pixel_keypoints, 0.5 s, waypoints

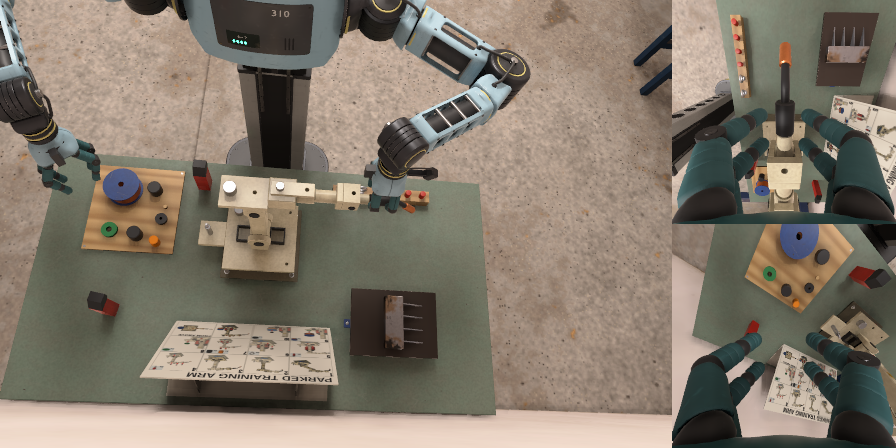R -557 -102 1008, 3 53 85, 84 -48 26, 45, tips 19 -31 131, 19 30 131, -19 30 131, -19 -30 131. L 95 -64 1000, -9 33 94, -3 94 -33, 34, tips 19 26 131, 19 -25 131, -19 -25 131, -19 25 131. Base. Camera 1325, 11 -33 -94

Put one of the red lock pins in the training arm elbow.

R213372500230437501256419499t500501499i500500500m500500500r500500499 L592383503569437502569406499t500496501i500504500m500504500r500497500 B500501500
